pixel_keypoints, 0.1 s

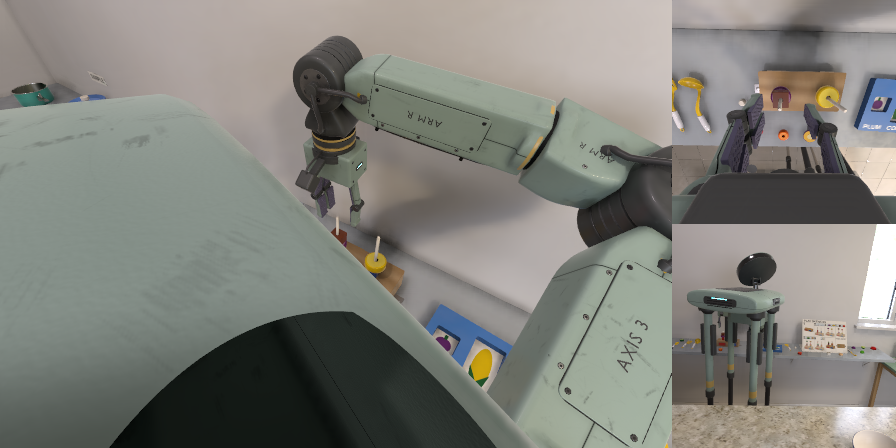R 8 -26 556, 6 64 76, 82 40 -40, 52. Base. Camera 551, 0 -71 -70

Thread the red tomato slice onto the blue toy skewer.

R513376411497452429533476424
